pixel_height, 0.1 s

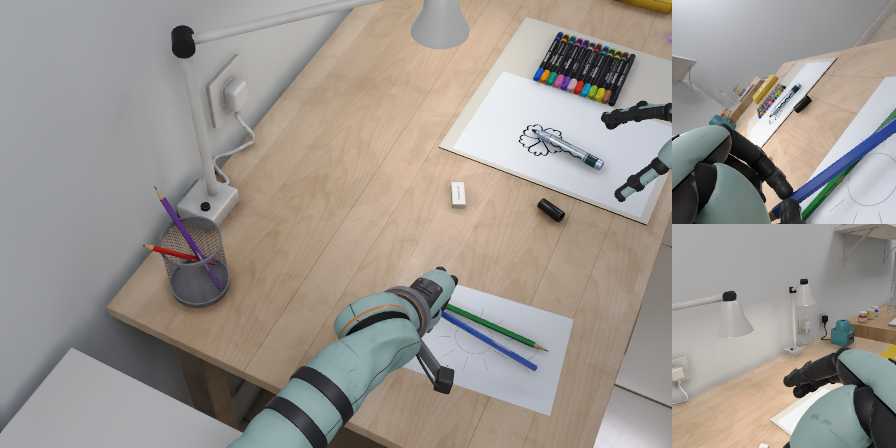R 294 626 607, -77 63 12, 6 -12 99, 81, tips 13 -10 103, 18 89 104, 3 90 105. L 116 856 560, 13 95 28, -51 31 -81, 0, tips 14 -30 90, 16 -45 92, 5 -37 53. Camera 910, -1 77 63, 100 1 0

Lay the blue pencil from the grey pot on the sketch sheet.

R617153283500500500500 L440323029499499499500t500495498i501506496m500500500
